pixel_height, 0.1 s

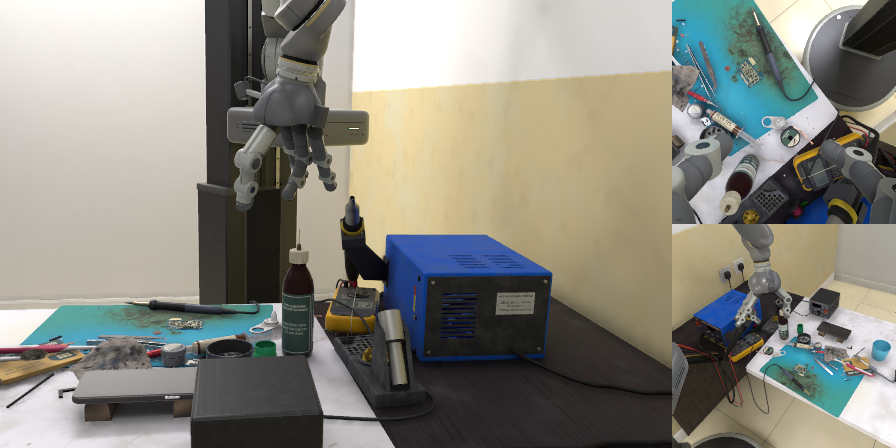R -96 138 969, -20 97 13, 53 0 85, 87, tips 0 -64 176, 30 122 160, 0 47 176, -30 122 160. Camera 360, 1 19 98, 100 -3 0

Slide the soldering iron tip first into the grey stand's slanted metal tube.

R250204197505490511480t500510500i500503497m500487486r500503497
